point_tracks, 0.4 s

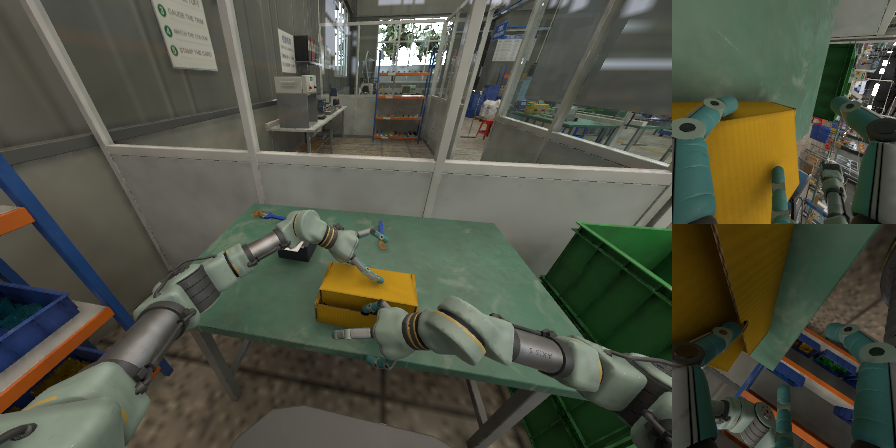R 53 250 510, -56 39 73, -38 66 -65, 105, tips 0 -62 147, 52 30 147, -52 30 146. L 115 105 655, 84 43 35, 42 -90 9, 119, tips 0 66 146, 57 -32 147, -57 -43 145. Base. Camera 560, 0 -84 -54
0: (398.9, 330.8, 0.423)
1: (366.2, 308.1, 0.550)
2: (348.9, 362.2, 0.469)
3: (0.000, -0.062, 0.147)
4: (0.052, 0.030, 0.147)
5: (-0.052, 0.030, 0.146)
10: (340.2, 242.8, 0.614)
11: (383.8, 237.5, 0.661)
12: (364.4, 280.9, 0.649)
13: (0.000, 0.066, 0.146)
14: (0.057, -0.032, 0.147)
15: (-0.057, -0.043, 0.145)
base: (0.000, 0.000, 0.000)

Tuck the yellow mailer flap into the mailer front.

0: (399.0, 329.2, 0.424)
1: (366.7, 305.6, 0.553)
2: (348.7, 361.5, 0.470)
3: (0.000, -0.069, 0.145)
10: (339.2, 247.7, 0.608)
11: (384.0, 239.6, 0.651)
12: (363.5, 283.7, 0.654)
14: (0.057, -0.033, 0.146)
15: (-0.058, -0.049, 0.144)
